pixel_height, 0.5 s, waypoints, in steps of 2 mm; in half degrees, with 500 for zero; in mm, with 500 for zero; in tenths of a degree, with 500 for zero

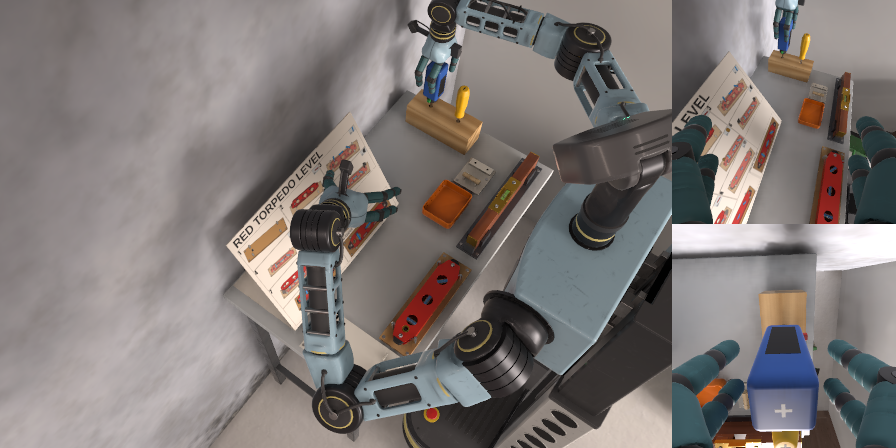R 211 1214 1082, 0 100 -1, 63 1 78, 70, tips 19 -43 131, 19 43 131, -19 43 131, -19 -43 131. L 14 1024 627, 33 63 70, 93 -9 -36, 112, tips 19 66 131, 19 -66 131, -19 -66 131, -19 66 131. Base. Camera 2204, -3 88 48, 100 3 0

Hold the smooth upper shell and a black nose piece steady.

R438060532503481506501t500500500i500501500m500500500r500499500 L359191590r500500500 B500500500
